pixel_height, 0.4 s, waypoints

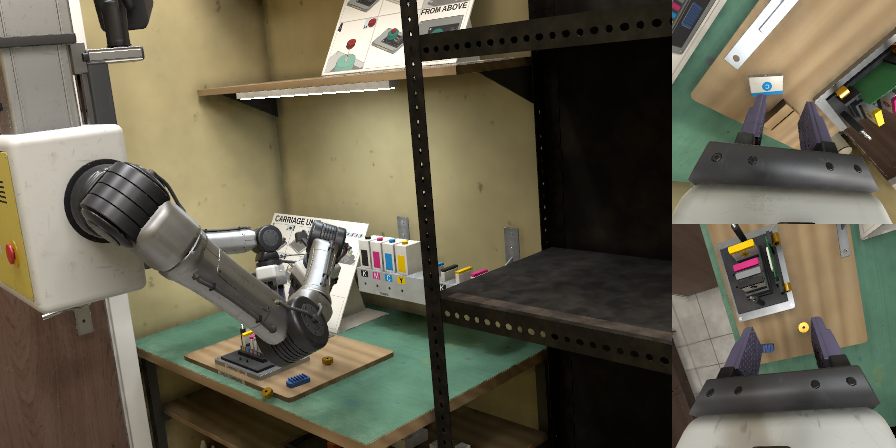R -115 494 1679, -33 82 46, 81 -1 59, 62. L -219 586 1950, 7 96 -25, -19 -24 -95, 41. Base. Camera 678, -2 20 98, 99 10 0

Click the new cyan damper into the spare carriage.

R307296184 L277306085506557490500
